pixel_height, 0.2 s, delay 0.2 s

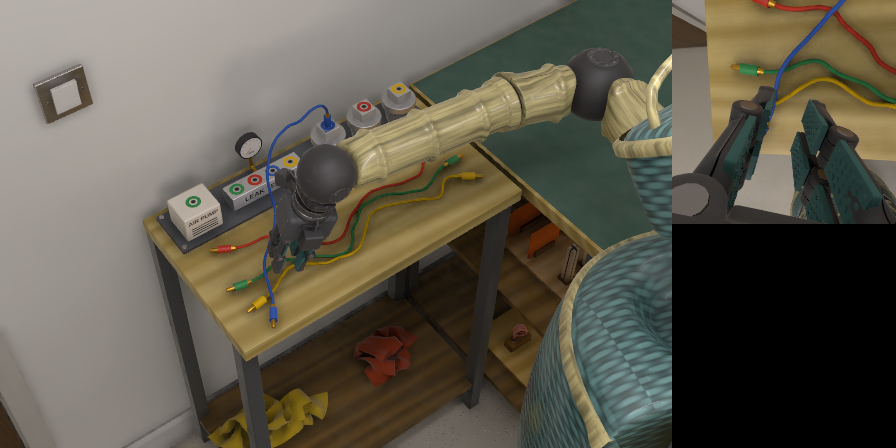R -108 1285 1032, -30 95 12, 92 26 29, 26. Camera 1389, -2 76 65, 100 2 0

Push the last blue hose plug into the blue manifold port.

R275286077486522478500
